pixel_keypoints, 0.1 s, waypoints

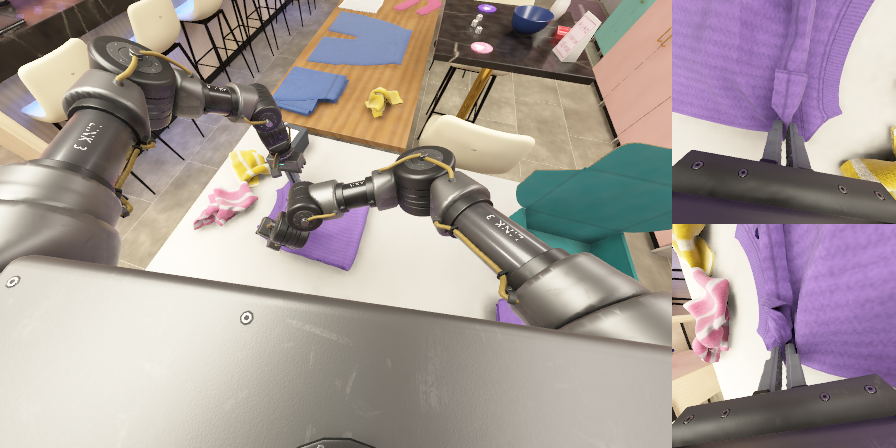R -197 36 691, -45 11 88, 82 43 37, 7. L -141 -149 787, 16 51 85, -94 -18 29, 7. Base. Head 8 62. Camera 663, 0 -47 -88

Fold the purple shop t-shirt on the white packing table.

R445512503433514505439518500 L447397502457436500461436504 B500500500 E502499
